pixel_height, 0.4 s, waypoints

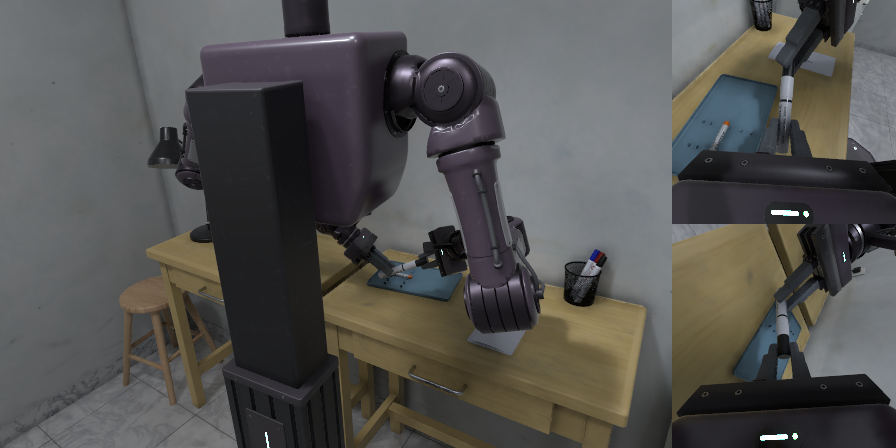R 191 530 1043, -42 59 70, -19 -80 56, 17. L 101 562 1075, 73 63 -26, -33 0 -94, 17. Base. Camera 656, -3 37 93, 100 7 0

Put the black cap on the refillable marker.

R429258133500499501483 L393266102499501496483 B500500500
